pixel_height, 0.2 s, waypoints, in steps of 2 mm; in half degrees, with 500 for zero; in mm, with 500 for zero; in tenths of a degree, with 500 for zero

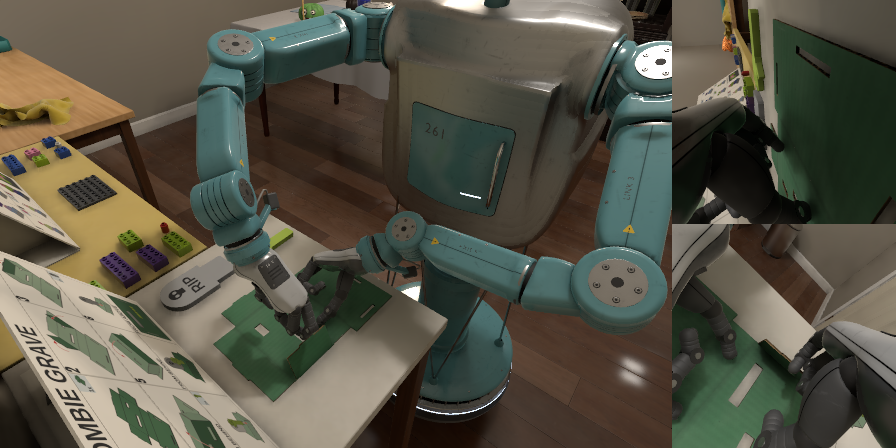R -89 524 409, -12 99 10, 74 15 -65, 30, tips 16 17 107, 15 81 110, 6 44 74. L -53 566 472, -51 66 -55, 74 2 -67, 39, tips 9 -11 124, 12 -87 125, 6 -44 73. Base. Camera 1337, -1 62 78, 100 1 0

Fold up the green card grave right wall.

R270311412494500492498t500500501i500497498m500500501 L310312379501499496503t506503500i503501501m500500499 B500501500
